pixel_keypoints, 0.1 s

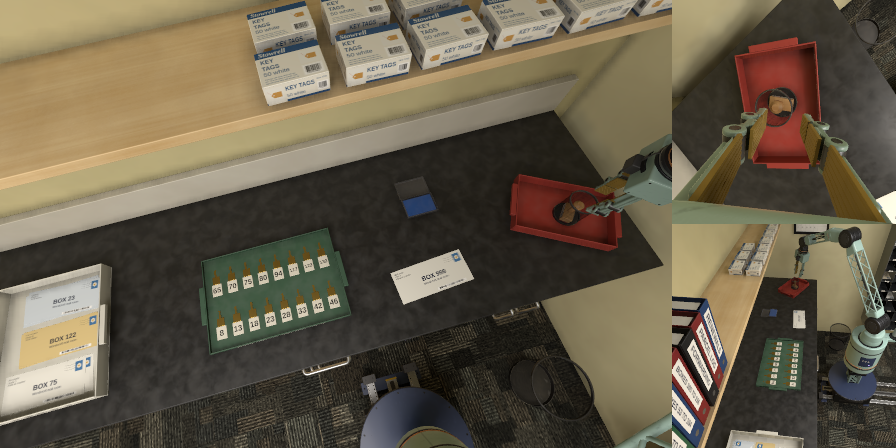R 738 -70 866, 15 22 96, -48 87 -12, 55. Camera 1900, -6 -39 -92

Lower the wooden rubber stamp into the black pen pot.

R799455462775442464757497472
